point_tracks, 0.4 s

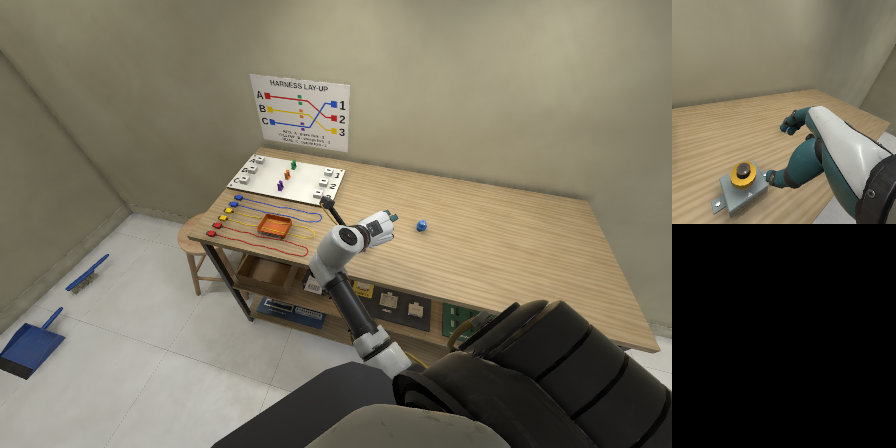R 104 5 757, 6 10 99, 89 -46 -1, 68, tips 15 5 124, 24 88 125, 6 89 125, -10 40 66, -22 39 60. Base. Head -31 48. Camera 714, 0 -66 -75
0: (375.8, 220.2, 0.637)
1: (358.0, 231.9, 0.757)
2: (385.6, 217.7, 0.756)
3: (0.015, 0.005, 0.124)
4: (0.024, 0.088, 0.125)
5: (0.006, 0.089, 0.125)
6: (-0.010, 0.040, 0.066)
7: (-0.022, 0.039, 0.060)
base: (0.000, 0.000, 0.000)
head: (-0.546, 0.845)

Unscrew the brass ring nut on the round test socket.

0: (366.5, 206.1, 0.671)
1: (352.5, 226.7, 0.783)
2: (380.8, 218.5, 0.782)
3: (0.015, 0.006, 0.124)
5: (0.006, 0.087, 0.125)
6: (-0.010, 0.040, 0.067)
7: (-0.021, 0.039, 0.059)
head: (-0.544, 0.846)
